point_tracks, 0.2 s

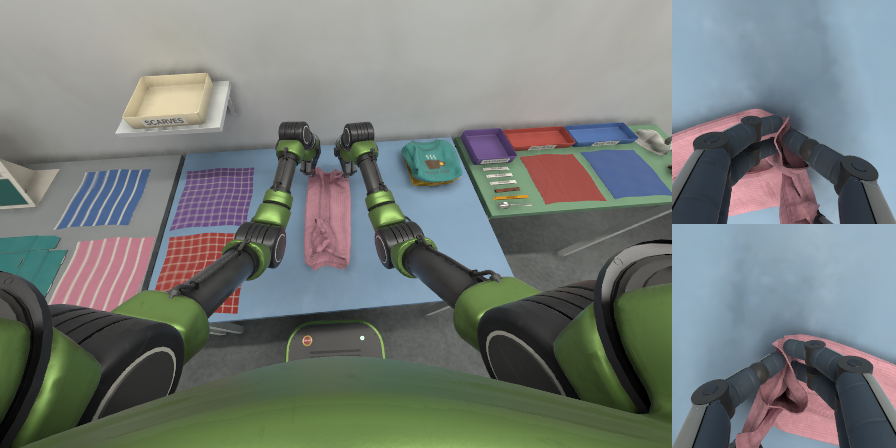R 38 -205 922, 1 49 87, 44 78 -45, 0, tips 0 -7 143, 12 8 145, -12 9 145. L -94 -209 923, -1 49 87, 42 -79 45, 0, tips 0 7 142, 12 -9 145, -12 -9 145. Base. Camera 1539, 0 -47 -88
0: (345.6, 146.7, 0.817)
1: (343.6, 168.8, 0.926)
2: (346.0, 172.2, 0.917)
3: (0.000, -0.007, 0.143)
4: (0.012, 0.008, 0.145)
5: (-0.012, 0.009, 0.145)
10: (308.2, 145.7, 0.819)
11: (312.1, 167.8, 0.928)
12: (309.8, 171.3, 0.919)
13: (0.000, 0.007, 0.142)
14: (0.012, -0.009, 0.145)
15: (-0.012, -0.009, 0.145)
base: (0.000, 0.000, 0.000)

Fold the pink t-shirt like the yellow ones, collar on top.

0: (345.7, 146.3, 0.809)
1: (343.7, 168.3, 0.918)
2: (346.1, 171.8, 0.909)
3: (0.000, 0.006, 0.137)
4: (0.012, -0.003, 0.140)
5: (-0.012, -0.003, 0.140)
10: (308.0, 145.4, 0.811)
11: (312.0, 167.5, 0.921)
12: (309.6, 171.1, 0.912)
13: (0.000, -0.004, 0.137)
14: (0.012, 0.001, 0.141)
15: (-0.012, -0.001, 0.141)
